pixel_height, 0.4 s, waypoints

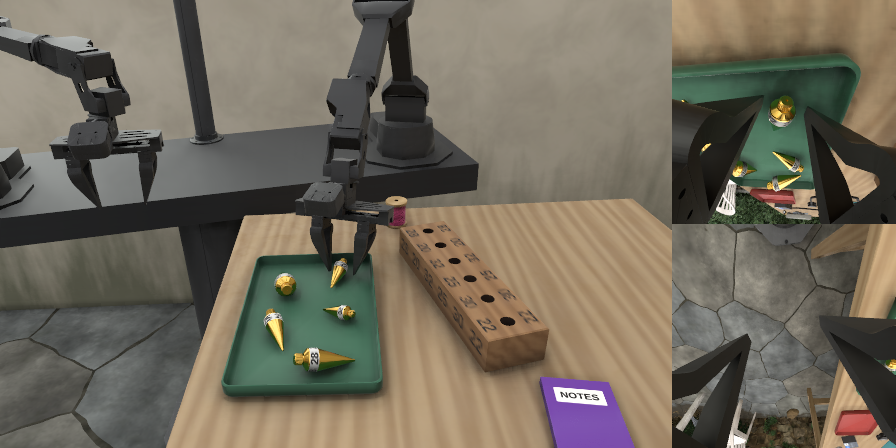R -348 322 745, -2 100 -3, 98 2 18, 66. L -11 438 714, -9 96 -25, 94 -1 -35, 40. Camera 458, -2 45 89, 100 5 0

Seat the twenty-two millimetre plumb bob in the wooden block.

R121199136500500500500 L340265019500500500471
